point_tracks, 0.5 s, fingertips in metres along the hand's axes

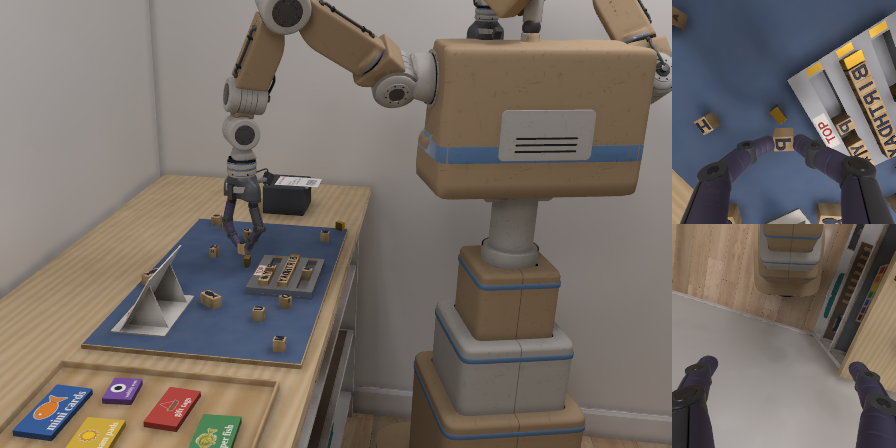R 370 -365 1813, -2 94 34, -99 3 -12, 126, tips 0 -74 146, 0 74 147. L -194 38 1493, -2 94 34, 80 22 -56, 15, tips 0 16 145, 0 -16 146. Base. Camera 629, 2 -94 -35
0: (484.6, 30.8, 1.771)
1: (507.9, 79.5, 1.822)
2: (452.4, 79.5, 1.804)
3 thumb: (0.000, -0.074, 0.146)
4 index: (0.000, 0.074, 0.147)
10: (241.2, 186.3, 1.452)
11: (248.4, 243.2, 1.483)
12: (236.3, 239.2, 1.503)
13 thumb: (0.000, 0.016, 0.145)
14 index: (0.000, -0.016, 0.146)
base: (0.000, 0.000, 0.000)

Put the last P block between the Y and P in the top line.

0: (484.8, 30.8, 1.770)
1: (508.1, 79.4, 1.821)
2: (452.6, 79.4, 1.803)
10: (266.6, 197.2, 1.398)
11: (272.6, 254.3, 1.436)
12: (262.7, 253.6, 1.439)
13 thumb: (0.000, 0.008, 0.142)
14 index: (0.000, -0.005, 0.142)
